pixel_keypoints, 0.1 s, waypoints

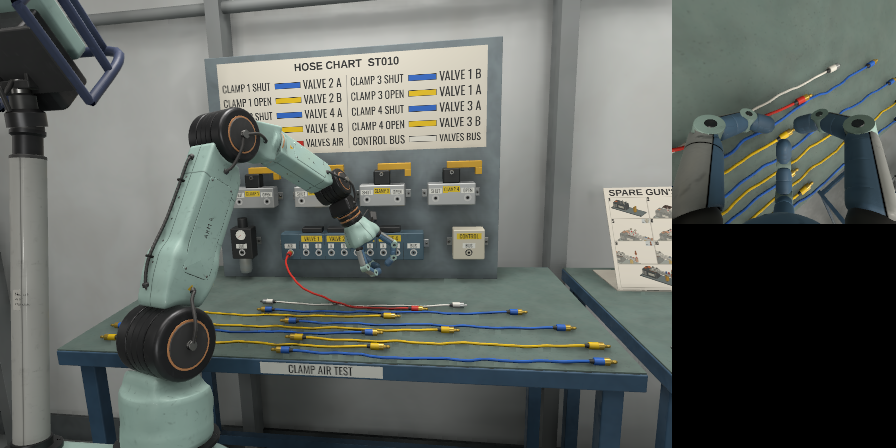R 120 117 1210, 52 83 22, 43 -3 -90, 24, tips 0 -20 133, 17 10 133, -17 10 132. Base. Camera 463, -4 -98 -19

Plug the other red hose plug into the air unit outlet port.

R536521496556578487562578492t500501500i500500500m500499500 B500500500
